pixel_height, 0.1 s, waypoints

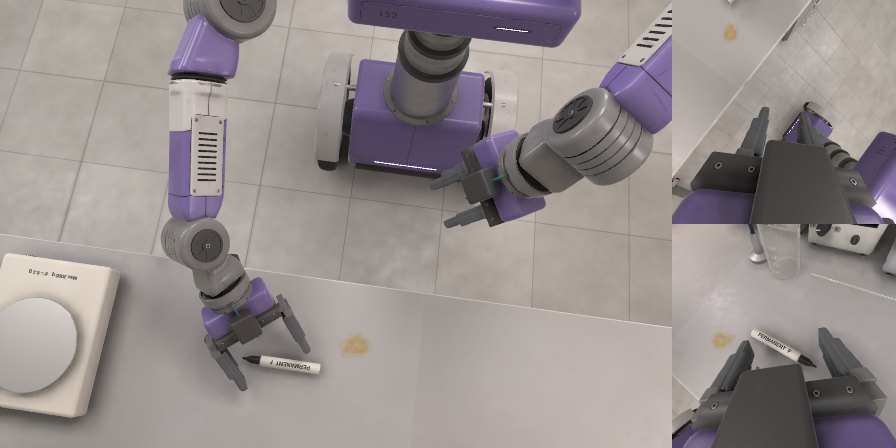R -92 808 7, 39 64 -66, -87 0 -50, 94. L 151 661 208, -43 90 0, -35 -17 92, 42. Camera 850, 0 97 26, 100 0 0

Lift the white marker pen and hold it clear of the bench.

R275364021500500500500 L449200189
